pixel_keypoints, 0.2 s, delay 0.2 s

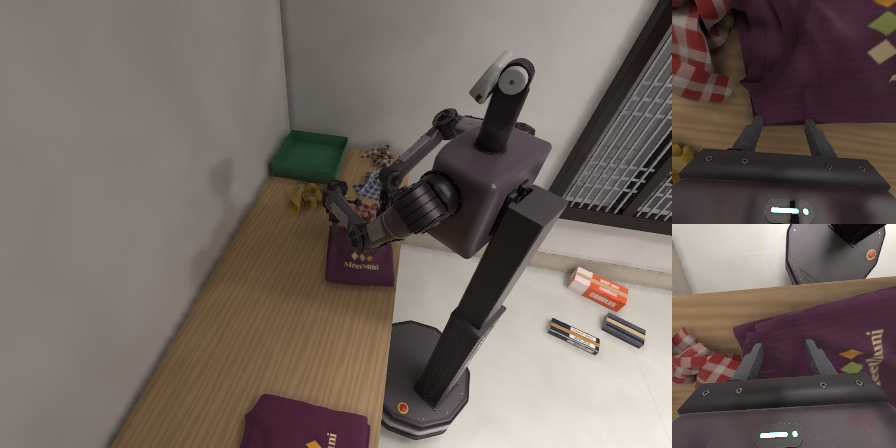R 208 37 1491, -2 71 71, -21 69 -69, 60. L 1 6 1514, -2 71 71, -21 69 -70, 60. Base. Camera 1145, 2 -71 -70

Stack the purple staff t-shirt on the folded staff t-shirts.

R550479508548499510546521504 L501470504498512501502490507 B500500500
